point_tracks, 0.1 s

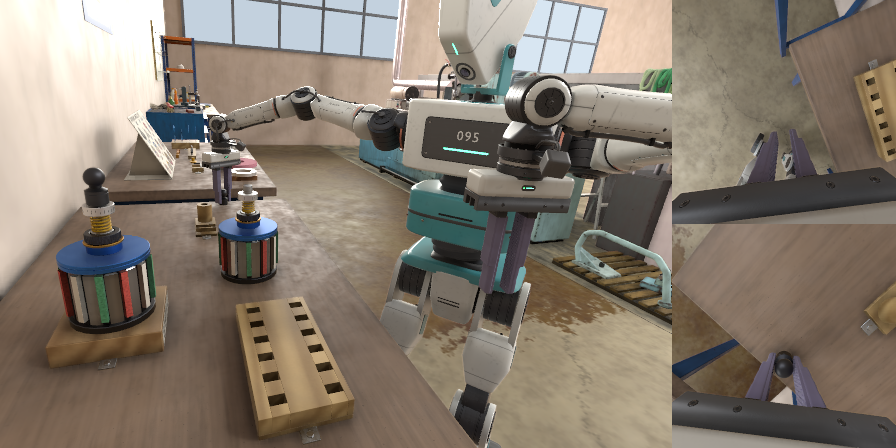R -400 -89 1373, -6 94 33, -57 24 -79, 31. L 240 88 578, -6 94 33, -100 -3 -10, 22. Base. Camera 419, 6 -94 -33
0: (220.8, 164.2, 1.333)
1: (227.6, 196.4, 1.393)
2: (216.3, 199.2, 1.353)
10: (513.0, 204.9, 0.538)
11: (482.7, 281.8, 0.576)
12: (509.5, 282.1, 0.580)
base: (0.000, 0.000, 0.000)

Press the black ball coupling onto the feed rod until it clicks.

0: (220.9, 161.4, 1.328)
1: (227.2, 194.0, 1.386)
2: (216.8, 196.5, 1.350)
10: (512.9, 204.9, 0.538)
11: (482.6, 281.7, 0.576)
12: (509.4, 282.1, 0.580)
